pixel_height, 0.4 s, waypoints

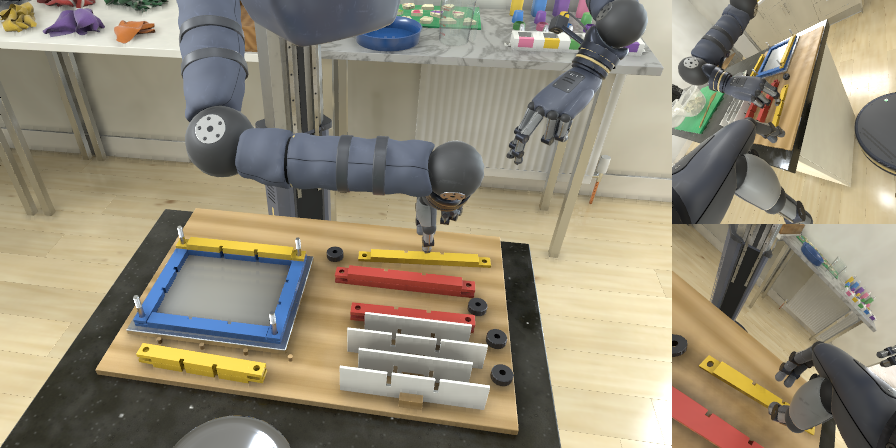R 139 571 683, 0 100 0, 9 0 100, 27, tips 15 26 125, 23 68 126, 6 67 125, -10 40 66, -21 39 59. L 348 489 830, 0 100 0, 86 0 52, 96, tips 15 12 123, 24 -105 124, 6 -106 125, -10 -40 67, -21 -39 60. Base. Camera 635, -1 62 78, 100 2 0

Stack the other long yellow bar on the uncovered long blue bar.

R423253027500500501500t500500500i500500500m500500500r500500499l500500500 L539144146t500500500i500500500m500500500r500500500l500500500 B500500500
